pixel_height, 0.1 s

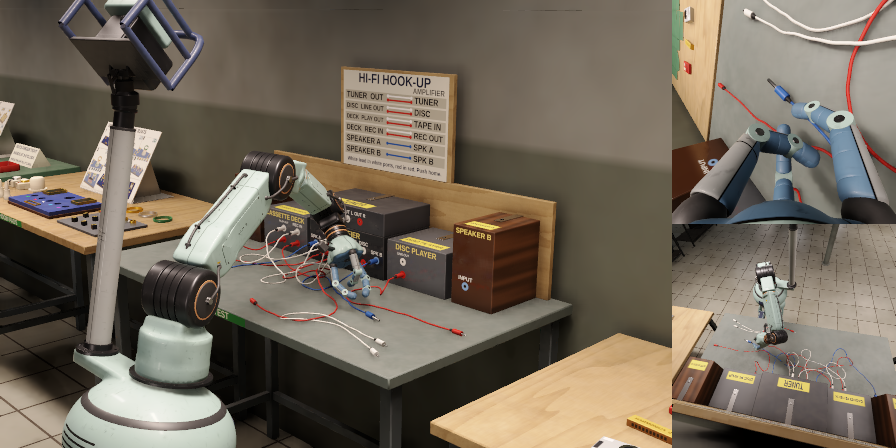R 59 691 2081, 34 70 -62, -33 71 62, 28, tips 0 29 102, 16 9 146, -17 9 147. Base. Camera 745, 0 24 97, 100 0 0

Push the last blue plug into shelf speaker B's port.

R362296043500500500501t500500500i501500500m500500500 B500500500
